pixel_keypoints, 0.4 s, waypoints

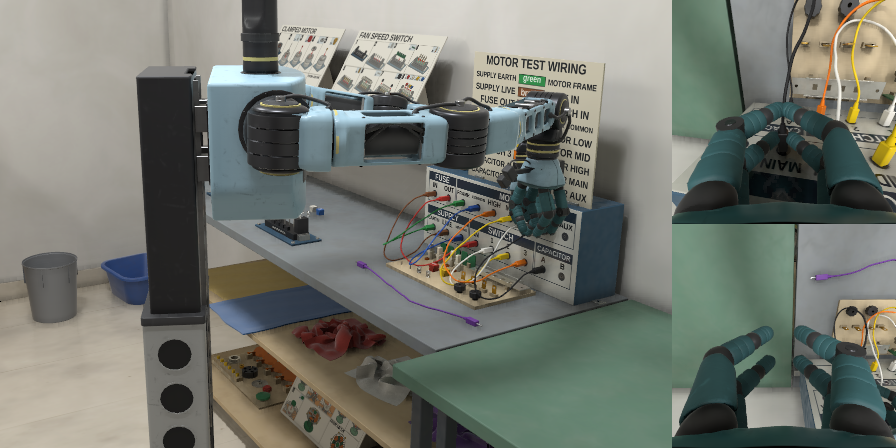R 381 5 1522, 0 96 27, -52 -24 82, 20, tips 18 -18 131, 19 18 131, -19 18 131, -19 -18 131. L 424 11 1738, 7 99 15, -53 -10 84, 0, tips 19 4 129, 19 -6 130, -19 -12 131, -19 10 131. Base. Camera 1437, 1 -96 -27

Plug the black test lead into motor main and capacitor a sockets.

R704411501706506502693501499i500500500m500500500r500500500 L694425501692505501699507501t500478486i500534474m500538473r500464474 B500500500
